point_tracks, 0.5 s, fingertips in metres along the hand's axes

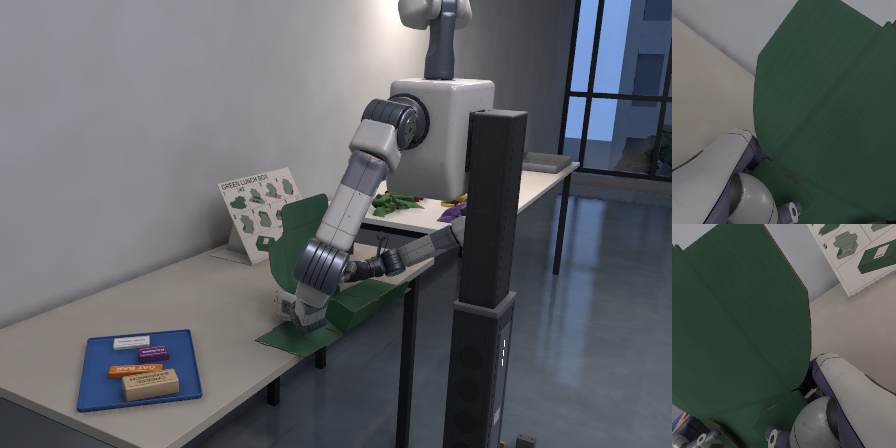R -18 168 1964, -55 40 -73, -83 -18 53, 19, tips 15 26 123, 21 57 124, 4 61 124, -13 58 121, -28 59 109. L -104 199 1838, 31 -4 95, 95 11 -31, 5, tips 15 -27 123, 21 -48 125, 5 -47 126, -12 -47 119, -28 -89 109. Base. Camera 1509, 3 -96 -26
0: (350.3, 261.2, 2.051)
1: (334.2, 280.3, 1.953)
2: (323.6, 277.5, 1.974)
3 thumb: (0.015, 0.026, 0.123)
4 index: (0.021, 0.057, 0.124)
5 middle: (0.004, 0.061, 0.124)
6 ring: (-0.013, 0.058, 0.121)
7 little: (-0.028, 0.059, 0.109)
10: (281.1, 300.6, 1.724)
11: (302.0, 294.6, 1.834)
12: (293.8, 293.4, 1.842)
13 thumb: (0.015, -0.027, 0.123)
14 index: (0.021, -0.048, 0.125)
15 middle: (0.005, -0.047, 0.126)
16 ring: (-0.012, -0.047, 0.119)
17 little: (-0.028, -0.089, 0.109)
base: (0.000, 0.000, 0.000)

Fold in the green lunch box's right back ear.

0: (350.1, 261.2, 2.052)
1: (331.3, 279.6, 1.959)
2: (325.8, 278.1, 1.970)
3 thumb: (0.016, 0.041, 0.121)
4 index: (0.021, 0.049, 0.123)
5 middle: (0.004, 0.054, 0.123)
6 ring: (-0.013, 0.051, 0.122)
7 little: (-0.027, 0.054, 0.109)
10: (277.7, 301.4, 1.730)
11: (301.2, 296.3, 1.836)
12: (294.8, 295.1, 1.844)
13 thumb: (0.011, -0.058, 0.111)
14 index: (0.019, -0.030, 0.116)
15 middle: (0.005, -0.035, 0.120)
16 ring: (-0.011, -0.041, 0.115)
